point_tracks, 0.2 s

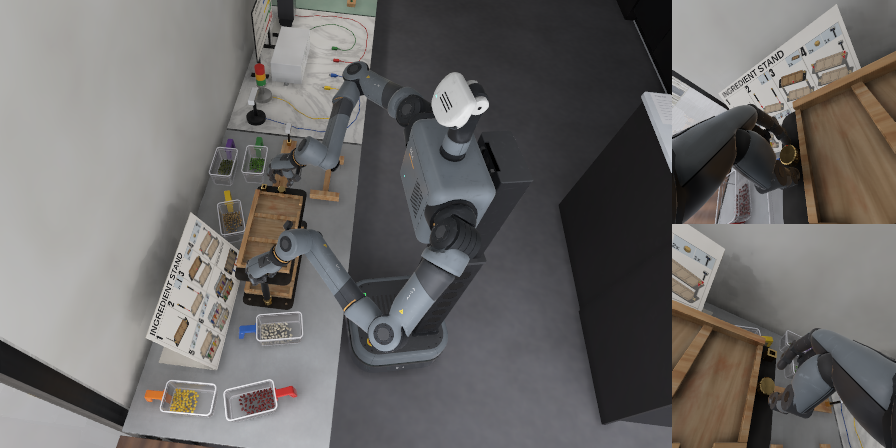R -187 -149 1519, -5 54 84, -90 -39 20, 21, tips 16 20 123, 26 72 125, 6 44 75, -13 40 66. L -229 161 1366, -4 55 83, 97 -17 16, 20, tips 17 -21 124, 26 -72 125, 6 -44 74, -13 -40 67. Base. Camera 1462, 5 -54 -84
0: (279.0, 156.9, 1.418)
1: (286.0, 182.3, 1.515)
2: (275.7, 177.9, 1.523)
3: (0.016, 0.020, 0.123)
4: (0.026, 0.072, 0.125)
5: (0.006, 0.044, 0.075)
6: (-0.013, 0.040, 0.066)
10: (257.5, 256.0, 1.266)
11: (267.9, 273.6, 1.369)
12: (255.0, 276.0, 1.363)
13: (0.017, -0.021, 0.124)
14: (0.026, -0.072, 0.125)
15: (0.006, -0.044, 0.074)
16: (-0.013, -0.040, 0.067)
base: (0.000, 0.000, 0.000)

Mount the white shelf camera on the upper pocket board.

0: (278.8, 156.3, 1.416)
1: (286.0, 181.7, 1.513)
2: (275.6, 177.3, 1.521)
3: (0.016, 0.021, 0.123)
10: (257.4, 256.0, 1.266)
11: (267.8, 273.6, 1.369)
12: (255.0, 276.0, 1.363)
